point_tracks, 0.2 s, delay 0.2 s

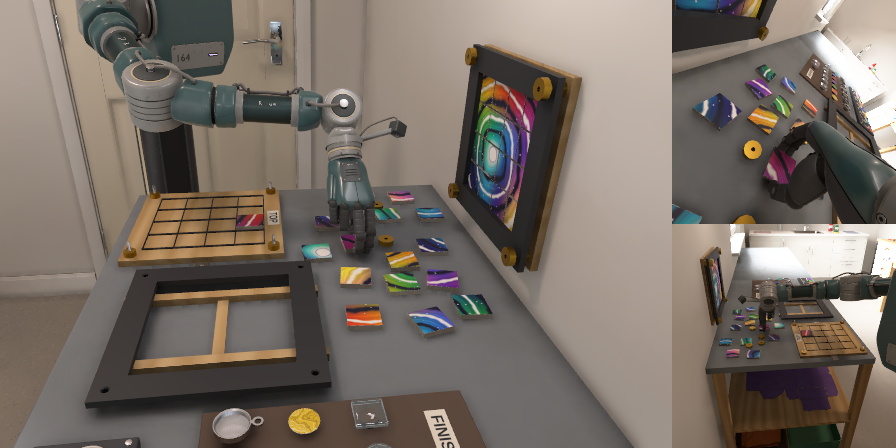R 39 25 902, -1 89 46, 17 45 -87, 43, tips 15 19 124, 24 77 125, 7 77 125, -9 41 58, -21 39 53. Base. Camera 452, 2 -89 -46
0: (359.3, 173.6, 0.847)
1: (353.2, 228.9, 0.929)
2: (360.8, 246.0, 0.874)
3: (0.015, 0.019, 0.124)
4: (0.024, 0.077, 0.125)
5: (0.007, 0.077, 0.125)
6: (-0.009, 0.041, 0.058)
7: (-0.021, 0.039, 0.053)
base: (0.000, 0.000, 0.000)

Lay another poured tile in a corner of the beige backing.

0: (340.6, 141.9, 0.822)
1: (332.3, 203.9, 0.895)
2: (347.3, 214.6, 0.859)
3: (0.016, 0.035, 0.121)
4: (0.023, 0.069, 0.124)
5: (0.006, 0.069, 0.123)
6: (-0.010, 0.042, 0.056)
7: (-0.021, 0.041, 0.051)
